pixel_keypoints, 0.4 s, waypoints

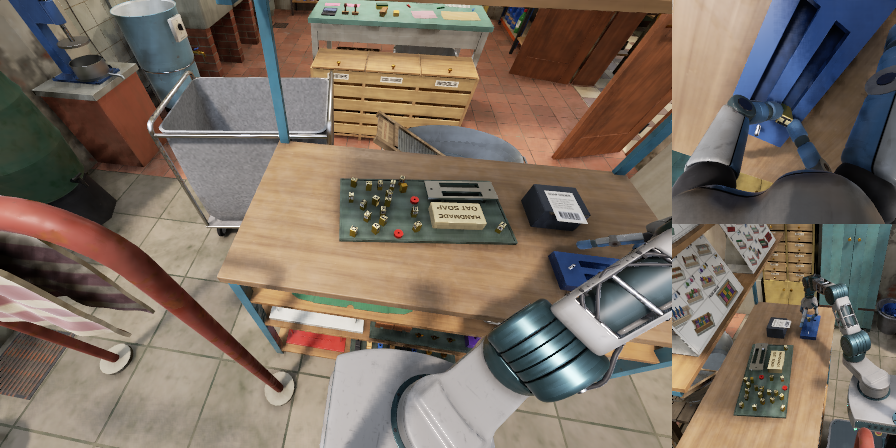R 740 102 680, 0 61 79, 39 -73 56, 14, tips 0 -15 157, 126 0 136, 0 18 158, -126 0 136. Base. Camera 651, 0 -61 -79

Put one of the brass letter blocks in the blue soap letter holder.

R843519500797570497794550503t500499500i500500500m500502500r500500500 B500500500
